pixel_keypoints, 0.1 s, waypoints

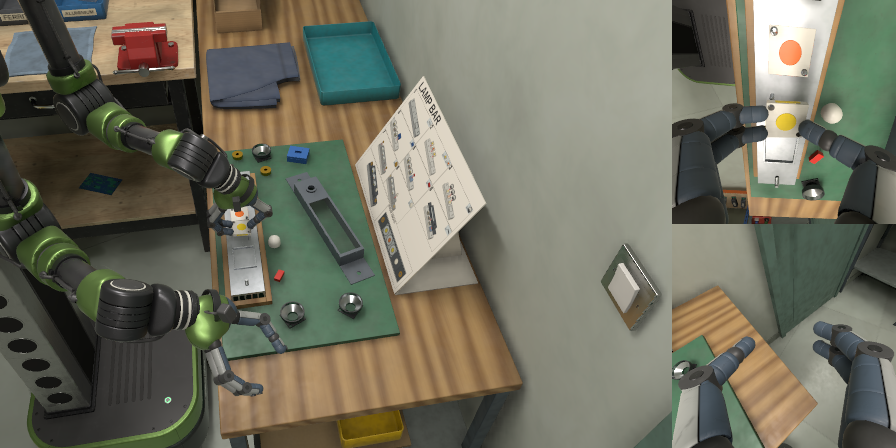R -113 226 937, 72 67 20, -44 66 -61, 64, tips 0 -41 146, 12 40 147, -12 40 147. L -211 12 1310, -2 67 74, 98 -12 14, 29, tips 0 23 127, 12 -23 130, -12 -23 130. Base. Camera 1058, 3 -67 -74

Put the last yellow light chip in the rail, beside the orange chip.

R371640499442681498415742501t500500500i500500500m500500500 L394452501412506500397510503t500482488i500512494m500512495 B500500500
